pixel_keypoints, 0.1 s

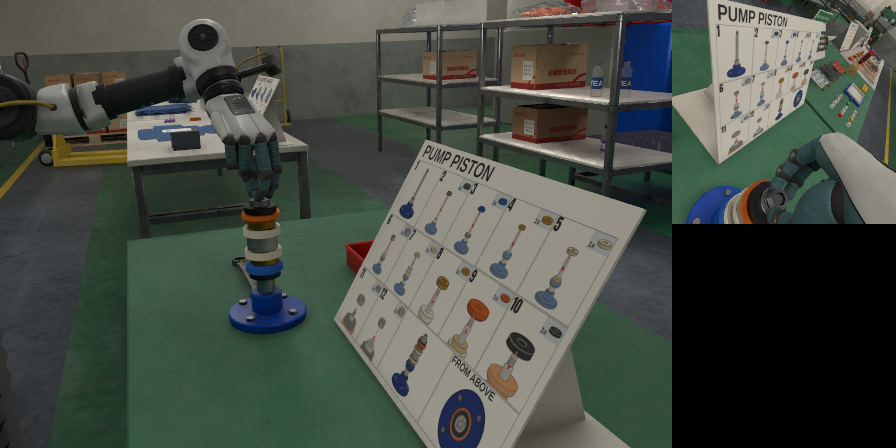R -113 -52 902, 4 96 29, 58 22 -78, 13, tips 14 32 124, 24 60 125, 6 59 124, -10 42 56, -22 42 51. Base. Camera 1209, -4 -96 -29

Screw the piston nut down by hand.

R417321501419443498428448502t500499500i500501501m500501500r501499500l501499500 B500500500
